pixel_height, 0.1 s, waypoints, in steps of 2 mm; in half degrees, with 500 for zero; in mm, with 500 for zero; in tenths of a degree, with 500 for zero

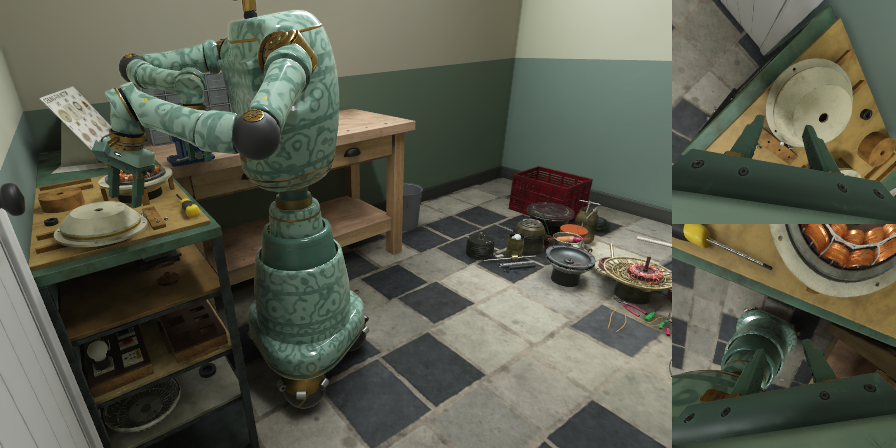R -430 320 1224, -3 100 -7, -92 0 39, 51. L -490 312 870, -29 96 2, -89 -28 37, 54. Base. Camera 1237, -2 42 91, 100 5 0

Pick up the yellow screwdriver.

R199156459 L139193462519480495500 B500500500
